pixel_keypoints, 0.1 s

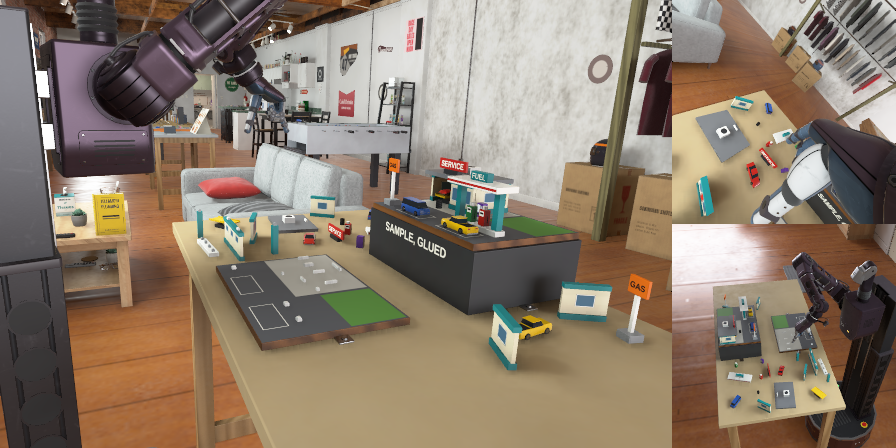R -157 -218 1105, -4 97 25, 81 -12 57, 61, tips 13 -11 103, 13 89 104, 5 37 63, -8 34 56, -18 33 50. Base. Camera 1187, 3 -97 -25

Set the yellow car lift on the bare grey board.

R430276501416357503444357500t500506501i500494501m500500500r500501500l500500500
